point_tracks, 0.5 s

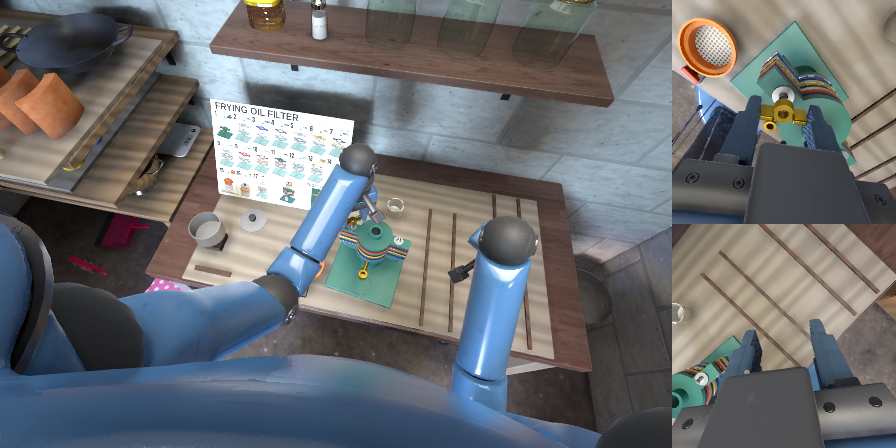R 336 62 681, 36 17 92, 65 66 -37, 50. L 45 -16 839, 0 49 87, 94 -29 17, 45. Base. Camera 1734, 0 -49 -87
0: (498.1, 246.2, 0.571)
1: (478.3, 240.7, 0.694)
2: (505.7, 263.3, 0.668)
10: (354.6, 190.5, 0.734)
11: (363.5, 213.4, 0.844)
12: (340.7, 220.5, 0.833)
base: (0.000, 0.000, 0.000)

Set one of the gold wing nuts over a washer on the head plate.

10: (354.0, 193.9, 0.748)
11: (361.3, 216.6, 0.857)
12: (342.1, 222.4, 0.848)
